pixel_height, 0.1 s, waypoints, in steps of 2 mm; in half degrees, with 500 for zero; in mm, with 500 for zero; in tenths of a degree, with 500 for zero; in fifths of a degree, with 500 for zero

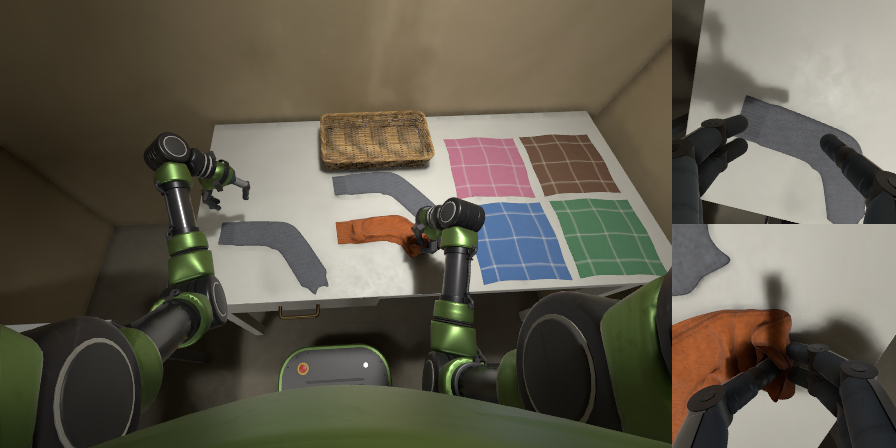R 264 817 362, 9 99 -12, 56 -15 -82, 1, tips 0 -9 144, 12 10 146, -12 9 146. L -308 737 470, 0 100 0, 95 0 30, 65, tips 0 42 146, 12 -40 147, -12 -40 147. Base. Head -3 62. Camera 1663, 0 88 47, 100 0 0

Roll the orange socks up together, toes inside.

R421242425484498489499t500501500i500498499m500499500 L230199463500500500501t500500500i500500500m500500500 B500500500
